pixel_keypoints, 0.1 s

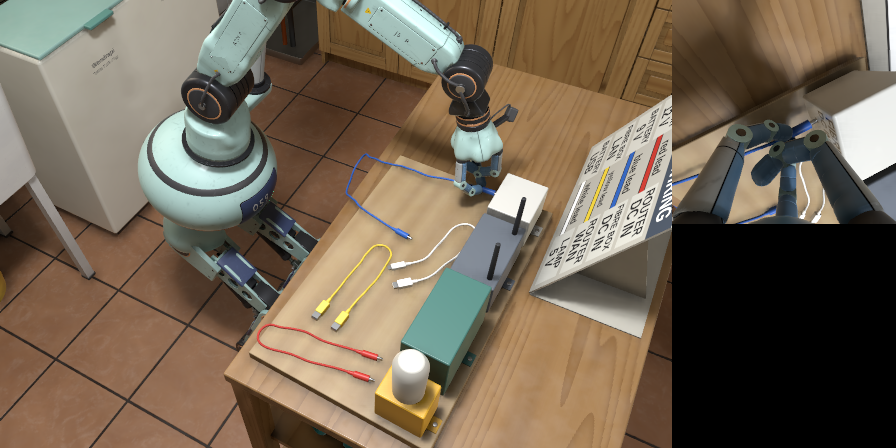R 282 -76 1257, 25 70 67, 8 67 -74, 10, tips 0 2 137, -18 -10 95, -10 13 137. Base. Camera 1825, -3 -65 -76

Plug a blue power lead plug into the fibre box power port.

R637368500642436498644447502t500510491i500500500m505489495
